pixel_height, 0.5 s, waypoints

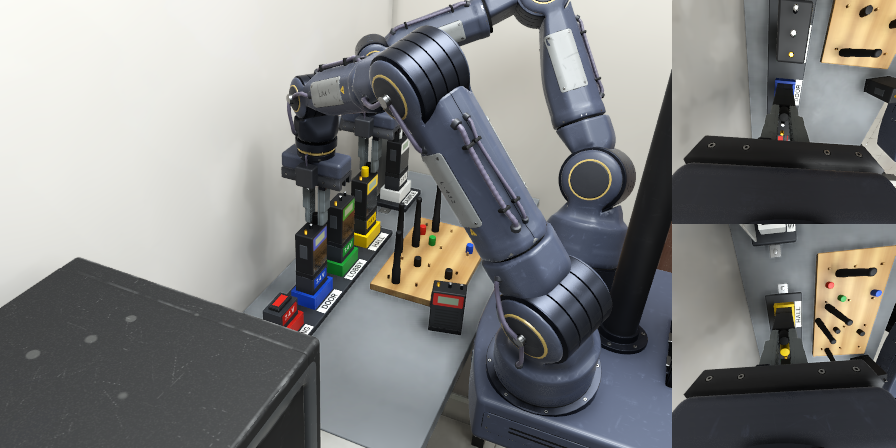R 71 587 1201, -1 100 0, 90 1 -44, 13. L -31 588 998, -1 100 0, 90 1 -44, 14. Base. Camera 763, 0 52 86, 100 -1 0

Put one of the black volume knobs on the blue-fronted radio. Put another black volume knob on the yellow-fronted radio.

R368165173500500500513 L316215173500500500515 B500500500
